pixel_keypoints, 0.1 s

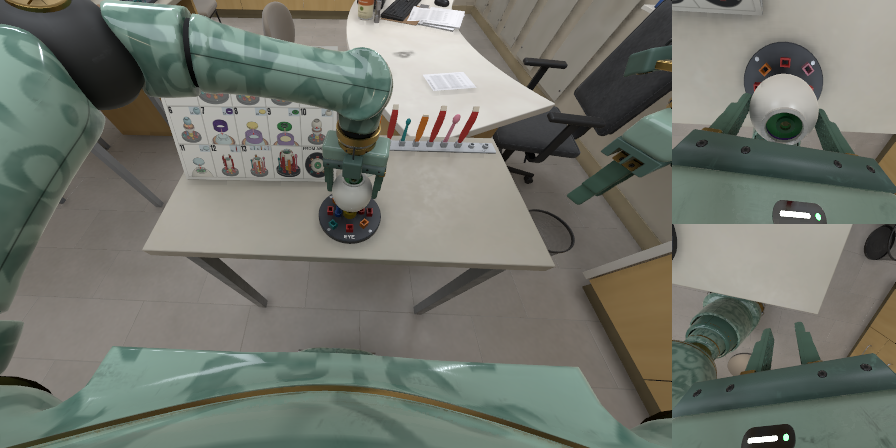R 375 -50 330, 1 51 86, 92 -34 19, 30. L 35 -76 478, 0 51 86, 98 18 -11, 85. Base. Camera 478, 0 -52 -86

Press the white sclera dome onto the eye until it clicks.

R860335501 L519377504542452502489439504 B500500500
